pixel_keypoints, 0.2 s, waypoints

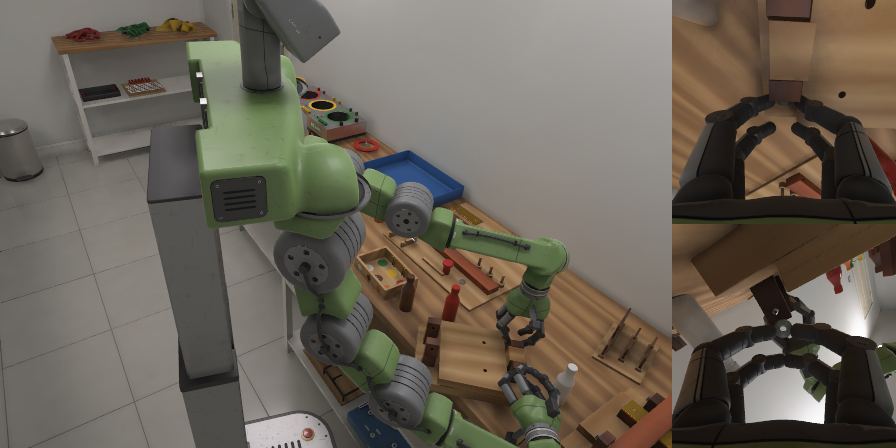R 417 327 1043, 16 -50 85, -87 -48 -12, 13, tips 18 -15 132, 18 14 132, -18 6 131, -18 -6 130. L 438 272 1164, -5 81 59, -98 -16 13, 20, tips 18 18 147, 18 -18 146, -18 -17 146, -18 17 147. Base. Camera 961, 4 -80 -59

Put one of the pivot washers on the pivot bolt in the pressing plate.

R699789500692723499683717501t500505497i501492496m500494497r500506497 L691612500670663499684666500t500496500i500503501m500503500r500496500 B500500500
